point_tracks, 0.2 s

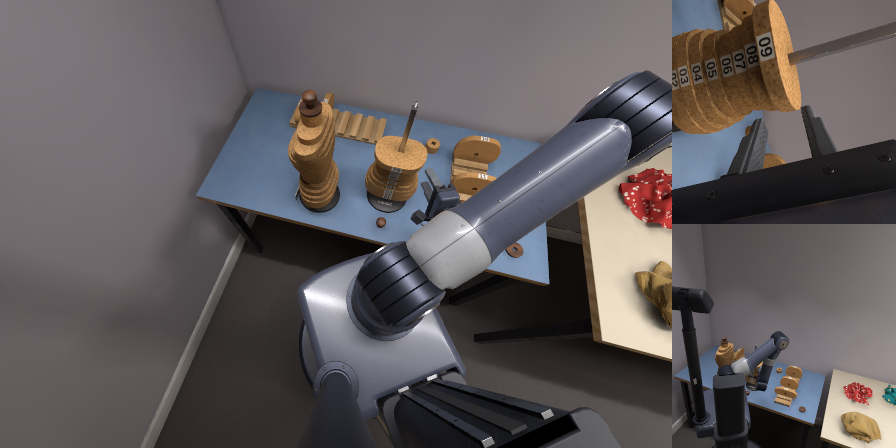R 251 -122 750, -16 -80 58, -4 -59 -81, 39. Base. Camera 876, 0 -42 -91
0: (443.9, 212.4, 0.680)
1: (424.3, 186.0, 0.774)
2: (429.4, 170.5, 0.726)
base: (0.000, 0.000, 0.000)

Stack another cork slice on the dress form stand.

0: (451.8, 203.1, 0.678)
1: (433.4, 183.2, 0.783)
2: (437.7, 165.6, 0.741)
